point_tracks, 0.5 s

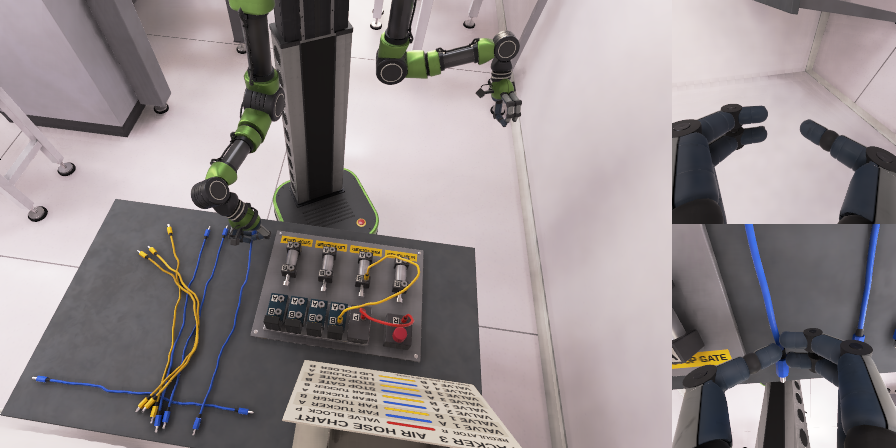R -258 46 1162, -3 51 86, -99 -15 6, 0, tips 0 -11 127, 12 5 130, -12 8 129. L 553 -320 1221, 17 98 -3, 0 3 100, 31, tips 0 24 129, 12 -24 130, -12 -24 130. Base. Camera 1073, 2 -51 -86
0: (243.4, 217.5, 1.059)
1: (253.7, 238.6, 1.161)
2: (247.3, 237.6, 1.162)
3: (0.000, -0.011, 0.127)
4: (0.012, 0.005, 0.130)
5: (-0.012, 0.008, 0.129)
10: (500.3, 87.1, 1.224)
11: (503.7, 125.7, 1.246)
12: (510.8, 121.1, 1.195)
13: (0.000, 0.024, 0.129)
14: (0.012, -0.024, 0.130)
15: (-0.012, -0.024, 0.130)
base: (0.000, 0.000, 0.000)

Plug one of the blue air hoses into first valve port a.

0: (250.5, 203.4, 1.037)
1: (262.9, 231.0, 1.128)
2: (256.3, 231.0, 1.129)
3: (0.000, 0.003, 0.118)
4: (0.012, -0.007, 0.123)
5: (-0.012, -0.002, 0.124)
10: (500.3, 87.2, 1.224)
11: (503.7, 125.8, 1.246)
12: (510.8, 121.2, 1.195)
13: (0.000, 0.024, 0.130)
